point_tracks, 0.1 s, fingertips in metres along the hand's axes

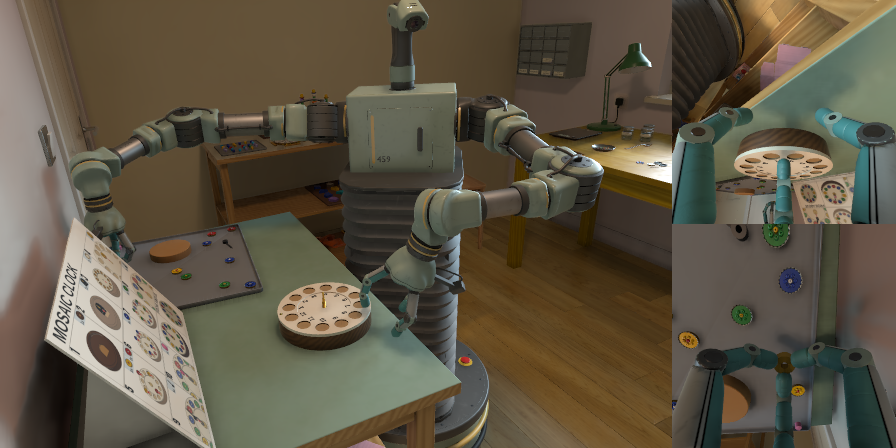R -548 99 1176, 6 92 39, -96 -5 26, 18, tips 0 -16 132, 15 8 132, -14 8 132. L 104 173 930, -33 82 47, 21 55 -81, 80, tips 0 48 147, 42 -24 147, -41 -24 147. Base. Camera 1368, -6 -92 -39
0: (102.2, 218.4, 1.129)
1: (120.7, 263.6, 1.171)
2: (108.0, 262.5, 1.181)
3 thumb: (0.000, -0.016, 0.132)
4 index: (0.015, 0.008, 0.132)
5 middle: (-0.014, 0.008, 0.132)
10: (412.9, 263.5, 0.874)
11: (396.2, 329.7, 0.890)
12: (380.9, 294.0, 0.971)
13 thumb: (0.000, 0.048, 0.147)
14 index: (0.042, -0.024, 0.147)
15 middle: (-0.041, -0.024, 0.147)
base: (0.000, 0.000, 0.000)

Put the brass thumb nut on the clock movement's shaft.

0: (118.7, 207.8, 1.093)
1: (134.8, 254.5, 1.137)
2: (126.5, 254.1, 1.142)
3 thumb: (0.000, -0.006, 0.125)
4 index: (-0.001, 0.000, 0.120)
5 middle: (0.001, -0.001, 0.120)
10: (413.0, 263.6, 0.874)
11: (396.2, 329.8, 0.890)
12: (380.9, 293.9, 0.971)
13 thumb: (0.000, 0.048, 0.146)
14 index: (0.041, -0.024, 0.147)
